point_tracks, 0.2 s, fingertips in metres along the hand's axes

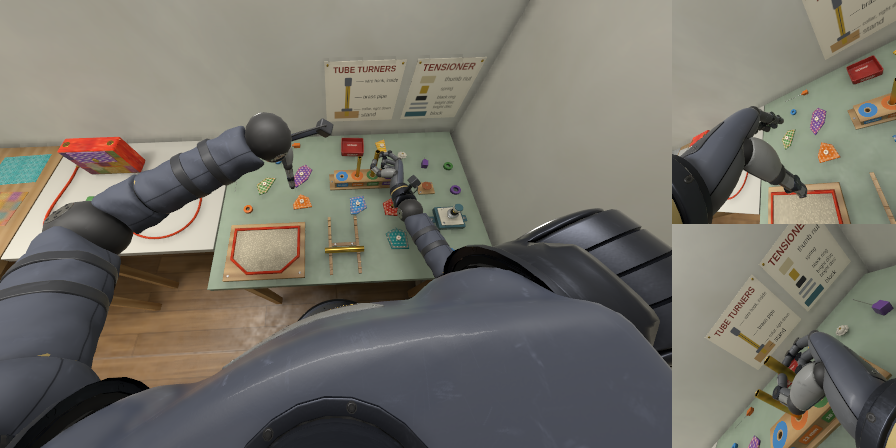R 127 -221 749, -80 -52 31, 60 -71 36, 4, tips 18 33 107, 19 58 108, 7 45 62, -10 43 56, -22 42 51. L -130 -150 586, 0 43 90, 34 85 -41, 96, tips 15 12 123, 21 -106 124, 4 -106 125, -13 -107 122, -28 -104 102. Base. Camera 1500, 0 -43 -90
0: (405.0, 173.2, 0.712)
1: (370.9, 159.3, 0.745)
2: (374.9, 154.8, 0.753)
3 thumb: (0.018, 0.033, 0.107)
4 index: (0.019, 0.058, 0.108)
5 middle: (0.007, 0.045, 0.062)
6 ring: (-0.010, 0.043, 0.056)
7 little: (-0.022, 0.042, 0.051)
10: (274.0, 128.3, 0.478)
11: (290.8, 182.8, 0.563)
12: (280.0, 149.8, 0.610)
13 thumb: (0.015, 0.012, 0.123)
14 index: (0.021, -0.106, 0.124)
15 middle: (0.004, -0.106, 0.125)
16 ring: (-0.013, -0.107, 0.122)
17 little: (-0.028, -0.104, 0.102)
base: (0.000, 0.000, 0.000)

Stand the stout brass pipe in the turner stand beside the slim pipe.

0: (404.8, 173.6, 0.714)
1: (371.2, 159.3, 0.747)
2: (374.5, 155.6, 0.755)
3 thumb: (0.018, 0.035, 0.105)
4 index: (0.020, 0.053, 0.106)
5 middle: (0.007, 0.045, 0.063)
6 ring: (-0.010, 0.044, 0.055)
